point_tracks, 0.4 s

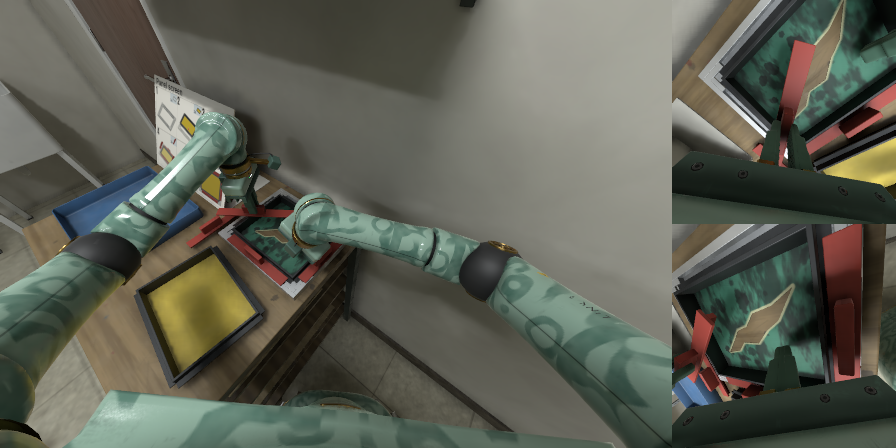R -104 65 580, -34 36 87, 70 71 -1, 0. L -222 -46 605, 1 62 78, -5 78 -62, 11. Base. Camera 523, 0 -63 -77
0: (305.6, 233.6, 0.476)
1: (292.2, 245.5, 0.580)
2: (297.7, 251.0, 0.580)
10: (237.3, 170.0, 0.511)
11: (251.1, 210.2, 0.595)
12: (254.2, 201.7, 0.614)
base: (0.000, 0.000, 0.000)

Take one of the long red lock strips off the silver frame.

0: (305.7, 233.8, 0.476)
1: (292.3, 245.6, 0.580)
2: (297.8, 251.2, 0.580)
10: (189.3, 178.7, 0.493)
11: (212.7, 217.3, 0.581)
12: (212.4, 211.9, 0.593)
